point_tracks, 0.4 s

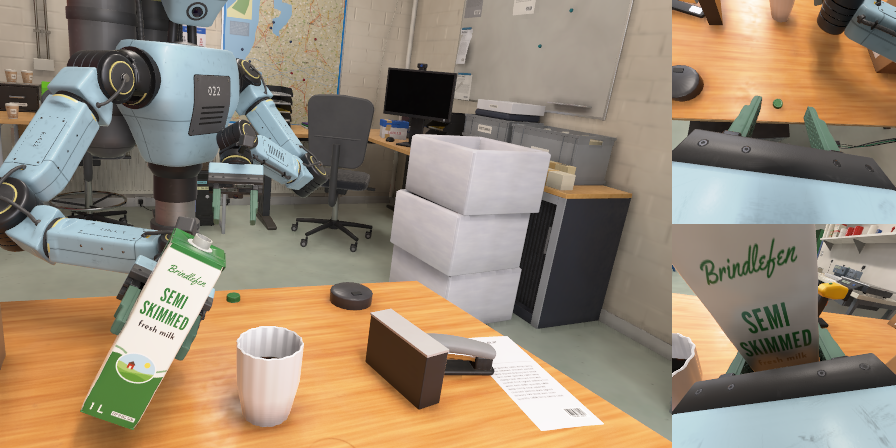R -212 128 589, 12 37 -92, -84 -45 -29, 66. L -203 -13 1021, 8 84 -53, -98 -3 -19, 60. Camera 445, 9 -95 -29
0: (170.1, 284.1, 0.700)
1: (185.9, 348.3, 0.602)
2: (115.5, 319.2, 0.577)
10: (235.4, 169.4, 1.085)
11: (213.3, 215.9, 1.013)
12: (254.0, 217.1, 1.028)

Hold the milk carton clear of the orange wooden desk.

0: (175.4, 286.5, 0.689)
1: (205.8, 354.1, 0.603)
2: (148.2, 322.4, 0.565)
10: (235.4, 169.3, 1.085)
11: (213.4, 215.7, 1.014)
12: (254.0, 217.0, 1.029)
